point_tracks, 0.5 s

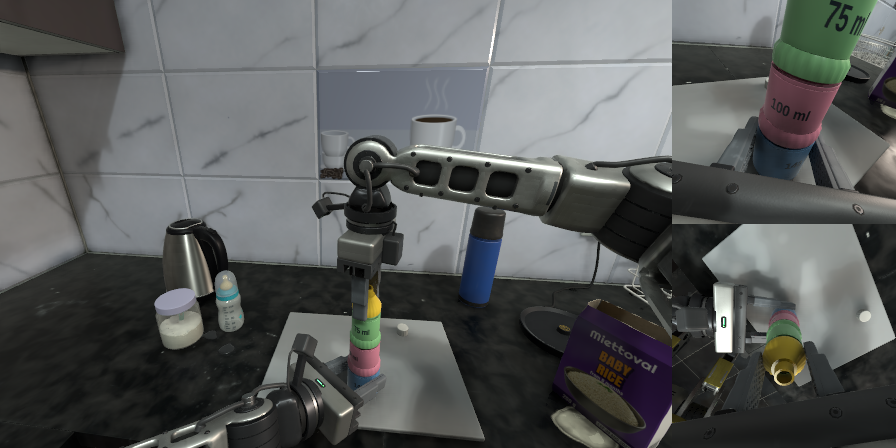R 46 117 428, 0 94 35, 43 -31 85, 43. L 48 249 479, 71 1 71, 68 25 -68, 52. Base. Camera 440, 0 -94 -35
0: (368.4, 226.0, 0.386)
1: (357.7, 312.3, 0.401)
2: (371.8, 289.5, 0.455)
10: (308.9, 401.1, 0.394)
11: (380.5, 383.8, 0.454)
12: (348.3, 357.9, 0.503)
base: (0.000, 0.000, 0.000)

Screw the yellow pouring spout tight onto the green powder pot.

0: (369.3, 228.6, 0.389)
1: (348.4, 301.4, 0.432)
2: (383.4, 302.7, 0.429)
10: (309.0, 401.5, 0.394)
11: (377.9, 382.5, 0.458)
12: (350.3, 360.3, 0.501)
